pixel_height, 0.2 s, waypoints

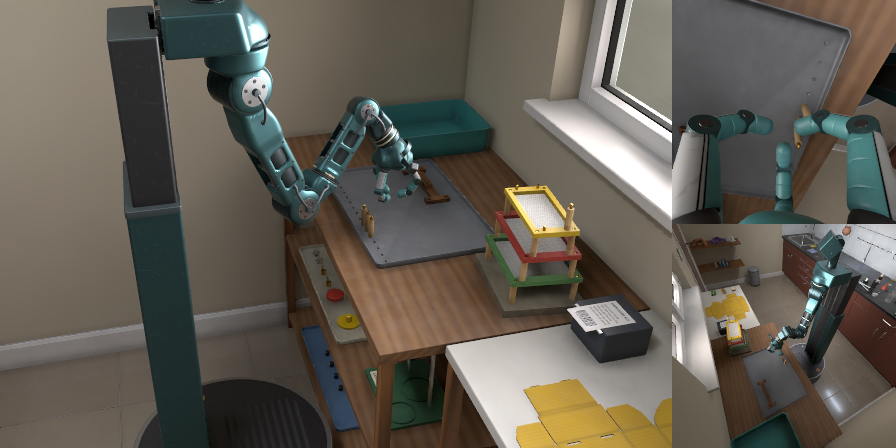R 140 938 1675, 1 100 0, -100 2 2, 28, tips 0 -22 137, 19 11 136, -19 11 136. Base. Camera 1056, 0 52 85, 100 0 0

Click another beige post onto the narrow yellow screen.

R374197097500497501499t500500500i499500500m501500500 B500500500
